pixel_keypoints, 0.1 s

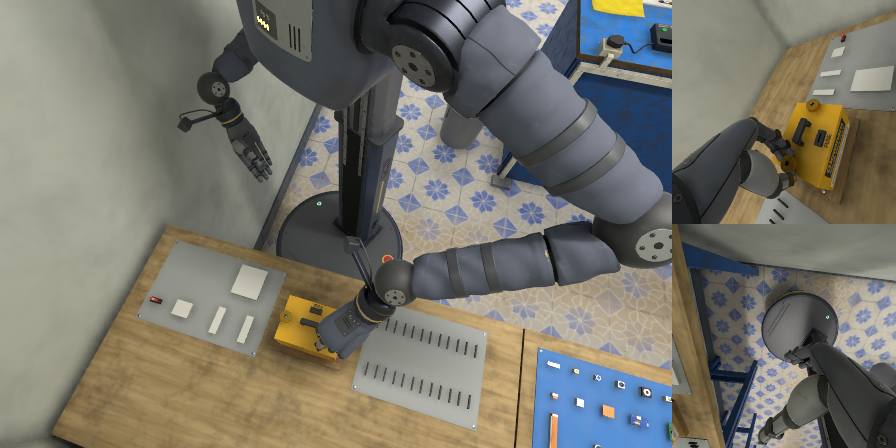R -193 -135 929, 62 79 2, -20 13 97, 96, tips 15 -12 123, 21 106 124, 4 106 125, -13 107 122, -28 104 102. L 1 216 718, 1 43 90, 84 -49 23, 17, tips 14 -29 124, 25 -60 126, 7 -62 125, -10 -43 56, -22 -42 51. Base. Camera 847, -1 -44 -90

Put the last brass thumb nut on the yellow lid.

R396366500 L499643501505647506494674496t501502500i500497500m500497500r500500500l501501500 B500500500
